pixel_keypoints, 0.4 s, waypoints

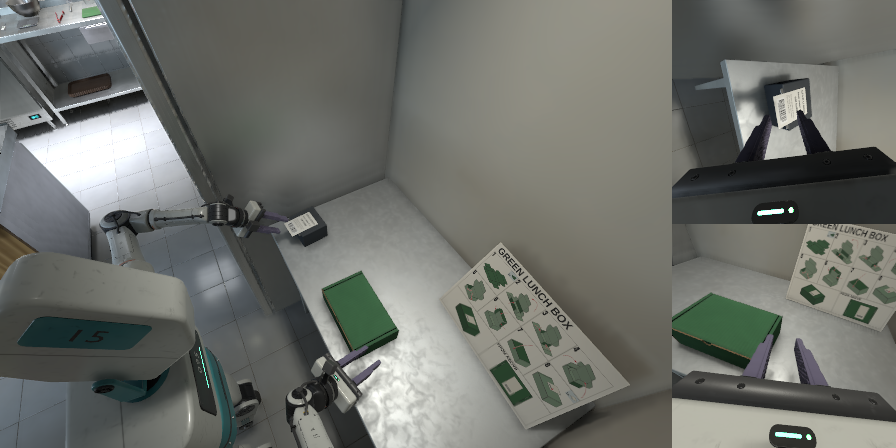R 94 374 894, 67 -12 73, 65 58 -50, 40. L -211 3 1213, 63 13 76, 57 -74 -35, 48. Base. Camera 1066, -4 -62 -78

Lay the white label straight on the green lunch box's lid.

R504727500 L429496533459493531449512531 B500500500
